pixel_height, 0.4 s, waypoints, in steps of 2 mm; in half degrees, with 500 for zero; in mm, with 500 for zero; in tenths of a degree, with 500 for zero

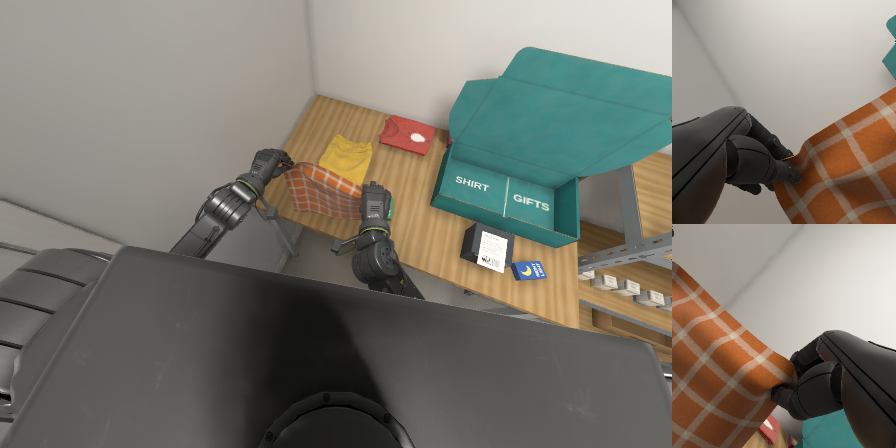R 77 484 295, 6 74 67, 6 -67 74, 0, tips 13 39 102, 17 48 105, 3 45 104, -11 42 102, -24 43 91. L -122 473 383, 40 71 58, -22 69 -69, 0, tips 13 -34 106, 18 -41 105, 7 -40 107, -10 -38 102, -23 -40 92. Base. Camera 1538, 0 91 41, 100 0 0

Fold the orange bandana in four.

R362198527498496500500t502513494i499488495m500496498l500500500 L286164532t503473489i499513494m498508496r500500500l500500500 B500500500
